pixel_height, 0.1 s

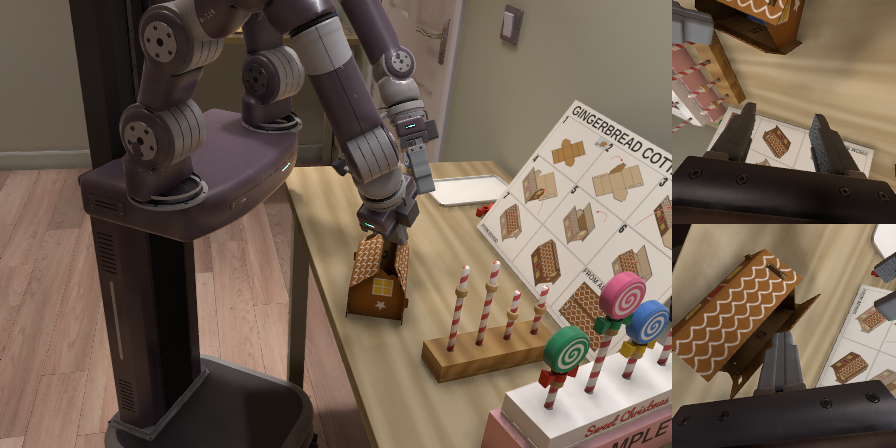R 134 504 882, 30 83 47, 49 -56 67, 0. L 192 474 1012, 31 83 -46, 12 44 89, 60. Base. Camera 633, 3 48 87, 100 -6 0

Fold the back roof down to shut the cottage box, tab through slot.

R388237121500500501500 L424186159500500500500 B500500500
